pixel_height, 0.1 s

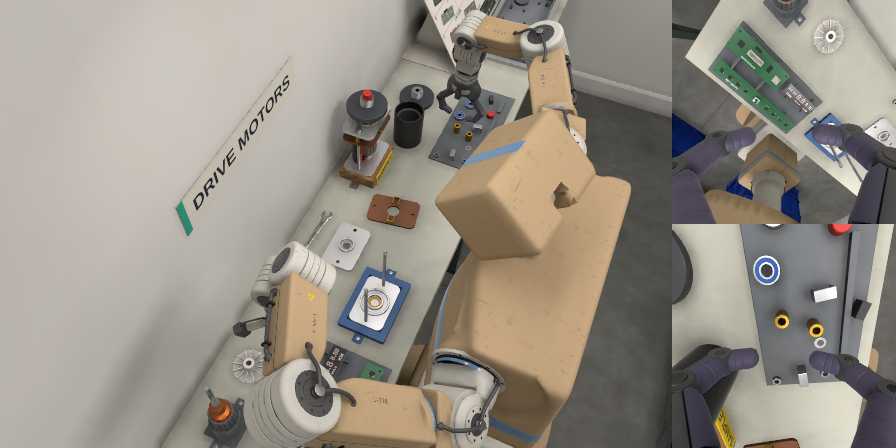R 292 1307 1227, -1 100 0, 83 1 -56, 42, tips 0 -30 130, 0 29 130. L -118 1072 457, 0 100 0, -34 0 94, 47, tips 0 32 130, 0 -32 130. Base. Camera 1388, -3 83 56, 100 4 0

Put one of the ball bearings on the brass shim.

R457116081500500500499t500500500i500500500 L292345316500500500500t500501499i500500500 B508470500
